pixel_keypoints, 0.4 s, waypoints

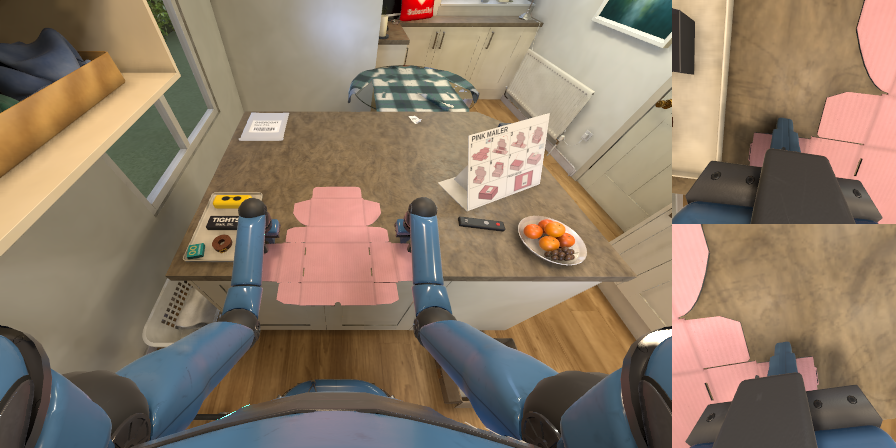R 251 56 897, 0 43 90, 100 0 0, 0. L -240 57 896, 0 43 90, 100 0 0, 0. Base. Head 0 52. Camera 1663, 0 -62 -78

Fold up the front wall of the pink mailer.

R576502491563524491569524491 L425503490437524490432524490 B499500500
